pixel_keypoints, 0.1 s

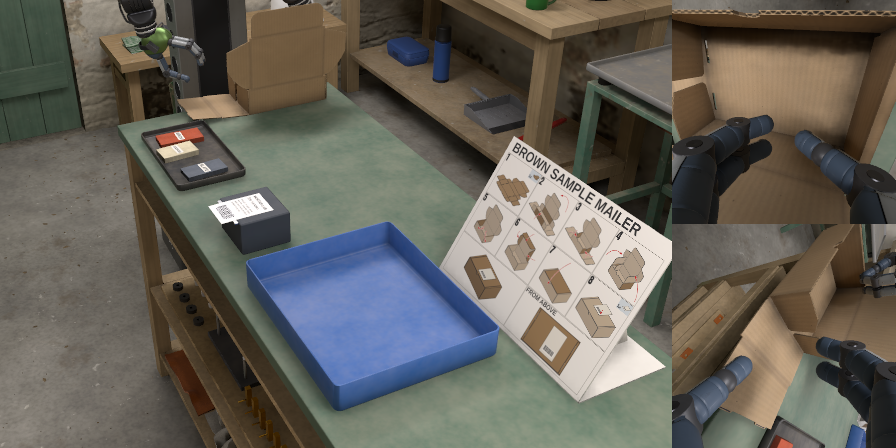R -390 -421 2379, 77 56 31, 63 -60 -48, 53, tips 0 -36 146, 12 35 147, -12 35 147. L -119 -443 2404, -22 92 34, 87 3 49, 18, tips 0 18 146, 12 -17 146, -12 -17 147. Base. Camera 1878, 0 -84 -54

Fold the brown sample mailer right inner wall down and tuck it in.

R305259521335313518349285512t500499500i500501500m500501500 L463221508457287505448284507t500495500i500505500m500505500 B500500500
